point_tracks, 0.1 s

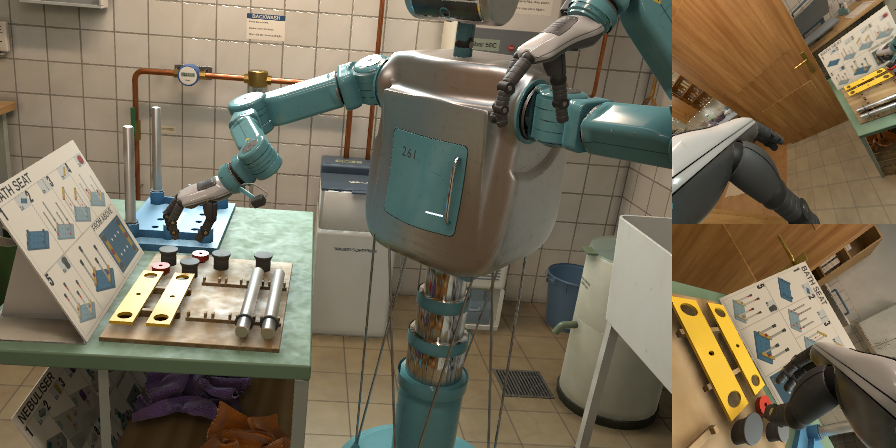R -306 20 1363, -31 82 48, -93 -16 -34, 31, tips 15 24 125, 22 70 125, 4 70 126. L 270 -151 913, -8 94 32, 89 -8 45, 96, tips 15 12 123, 21 -106 124, 4 -106 125. Base. Camera 610, 8 -94 -33
0: (199.5, 183.4, 1.306)
1: (199.3, 234.6, 1.372)
2: (174.3, 230.8, 1.355)
3: (0.015, 0.024, 0.125)
4: (0.022, 0.070, 0.125)
5: (0.004, 0.070, 0.126)
10: (546.3, 23.9, 0.874)
11: (561.1, 113.9, 0.939)
12: (497.7, 114.3, 0.887)
13: (0.015, 0.012, 0.123)
14: (0.021, -0.106, 0.124)
15: (0.004, -0.106, 0.125)
base: (0.000, 0.000, 0.000)

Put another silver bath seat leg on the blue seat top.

0: (218.7, 184.6, 1.304)
1: (221.6, 240.5, 1.354)
2: (196.1, 236.9, 1.341)
